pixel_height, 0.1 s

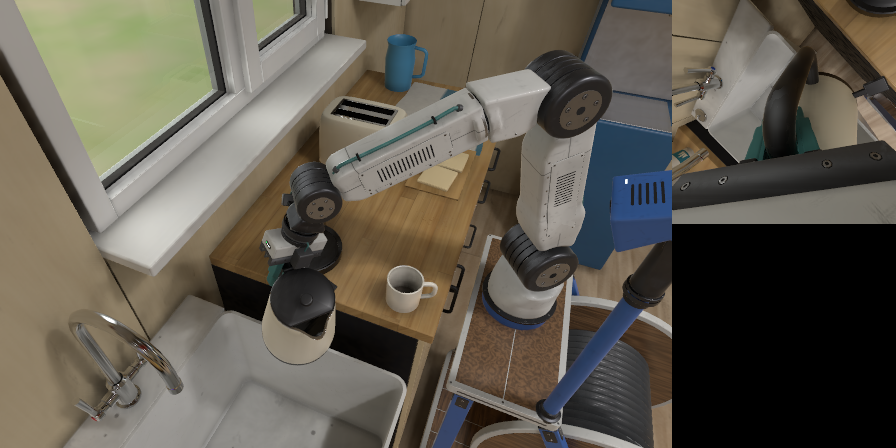R -115 698 560, -35 93 -6, 79 33 51, 24. Camera 900, 0 70 71, 100 0 0

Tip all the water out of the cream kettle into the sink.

R273288206508490504477
